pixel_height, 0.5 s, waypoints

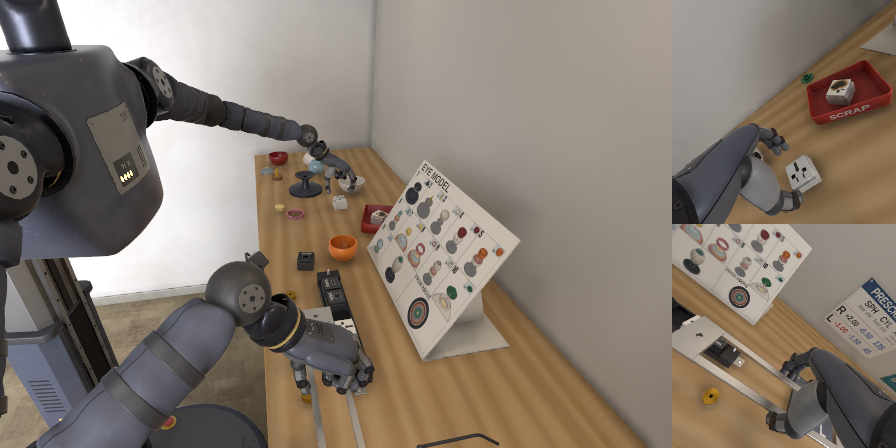R -13 474 373, 0 100 -1, 98 0 19, 53, tips 16 13 124, 23 81 125, 6 81 126, -10 43 56, -22 42 51. L 9 545 1225, 1 100 0, -97 1 -22, 59, tips 15 -10 124, 23 -84 125, 7 -84 125, -10 -41 66, -21 -39 59. Base. Camera 610, 0 49 87, 100 1 0

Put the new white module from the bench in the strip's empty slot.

R328382137500500500485t501524495i499488498m500487497r500500500l501499501 L339196040500499500499t500500500i500500500m500500500r500500499l500500499 B500500500
